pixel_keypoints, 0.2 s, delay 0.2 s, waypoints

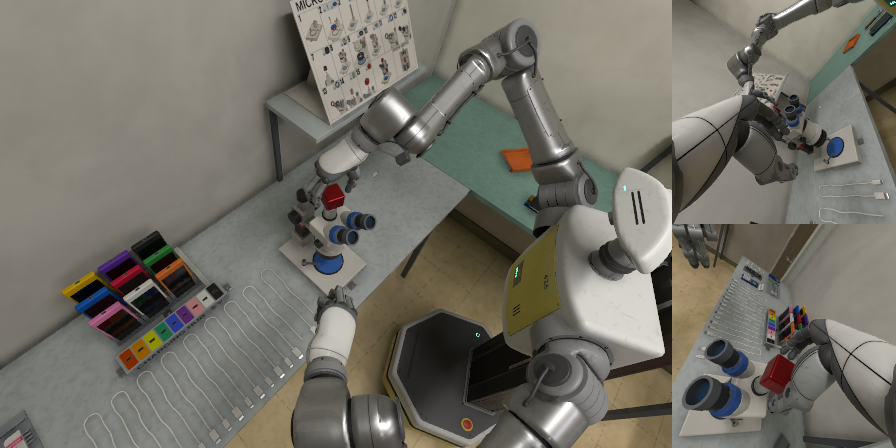R -7 -70 804, -11 51 85, -90 31 -30, 71, tips 11 7 134, 25 95 136, 6 94 136, -11 44 71. L -16 182 666, -27 3 96, -39 91 -14, 48, tips 13 -19 134, 25 -83 135, 7 -83 135, -11 -44 71. Base. Camera 995, 7 -55 -83

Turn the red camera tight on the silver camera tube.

R501401503502432516489477485t500500500i500500500m500500500r500499499 L509661501483663500498611501t500501500i500500500m500501500r500500499 B500500500
